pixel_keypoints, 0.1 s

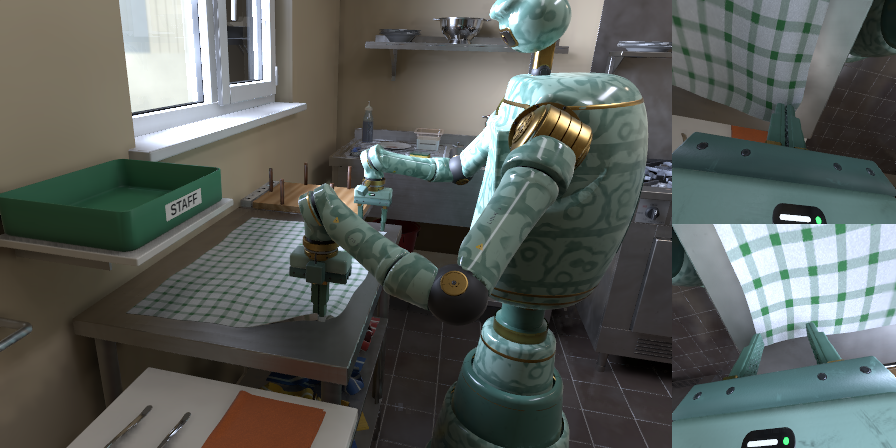R 112 4 1517, -3 94 33, -97 -11 22, 60. L -32 167 951, -3 94 35, 97 12 -23, 2. Base. Camera 1413, 3 -94 -34

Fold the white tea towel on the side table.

R536449502547507502522502502 L484542500487626501479624499
